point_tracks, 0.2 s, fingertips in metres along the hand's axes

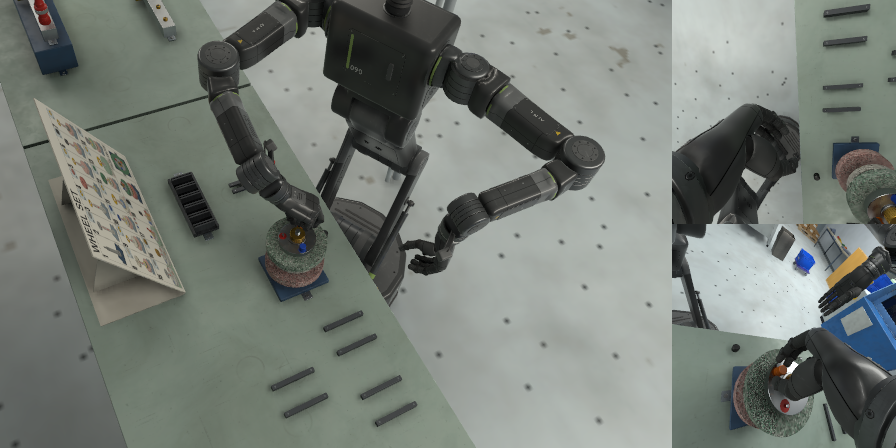R -84 -7 1525, -10 54 83, 99 8 7, 21, tips 15 28 124, 24 65 126, 7 65 125, -10 42 59, -22 41 54. L 173 77 1486, -75 5 66, -48 -73 -48, 40, tips 15 -19 124, 21 -74 125, 4 -75 125, -12 -75 122, -28 -77 109. Base. Camera 2294, 11 -56 -82
0: (303.5, 191.1, 1.425)
1: (291.9, 219.4, 1.523)
2: (309.0, 220.8, 1.526)
3 thumb: (0.015, 0.028, 0.124)
4 index: (0.024, 0.065, 0.126)
5 middle: (0.007, 0.065, 0.125)
6 ring: (-0.010, 0.042, 0.059)
7 little: (-0.022, 0.041, 0.054)
10: (452.7, 254.6, 1.408)
11: (402.8, 246.5, 1.472)
12: (413.5, 264.7, 1.501)
13 thumb: (0.015, -0.019, 0.124)
14 index: (0.021, -0.074, 0.125)
15 middle: (0.004, -0.075, 0.125)
16 ring: (-0.012, -0.075, 0.122)
17 little: (-0.028, -0.077, 0.109)
base: (0.000, 0.000, 0.000)

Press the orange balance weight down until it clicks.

0: (303.6, 190.9, 1.424)
1: (291.7, 219.2, 1.522)
2: (309.3, 220.6, 1.525)
4 index: (0.024, 0.066, 0.126)
6 ring: (-0.010, 0.040, 0.063)
7 little: (-0.021, 0.040, 0.057)
10: (452.8, 254.6, 1.408)
11: (402.9, 246.6, 1.472)
12: (413.5, 264.6, 1.501)
16 ring: (-0.012, -0.074, 0.122)
